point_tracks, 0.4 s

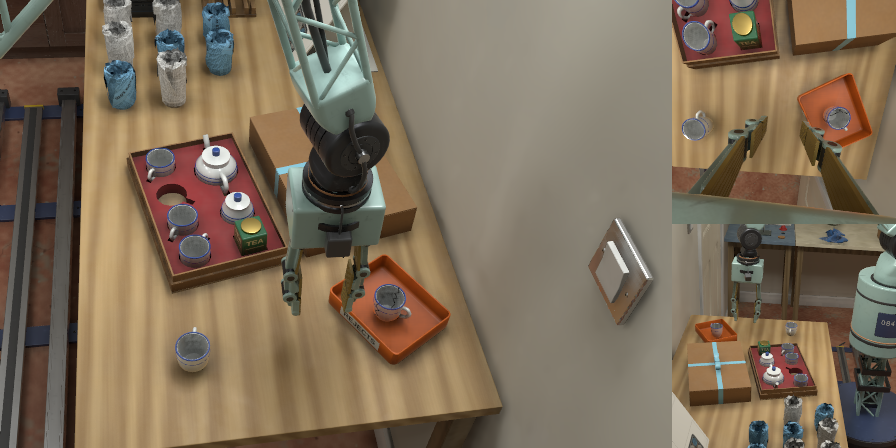R -21 109 1203, -9 65 75, 99 -4 16, 66. Camera 1067, 11 -66 -74
0: (327.7, 244.8, 1.113)
1: (292.5, 297.0, 1.197)
2: (349.0, 293.6, 1.210)

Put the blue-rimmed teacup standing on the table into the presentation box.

0: (256.9, 259.8, 1.082)
1: (224.1, 311.5, 1.165)
2: (283.0, 310.4, 1.178)
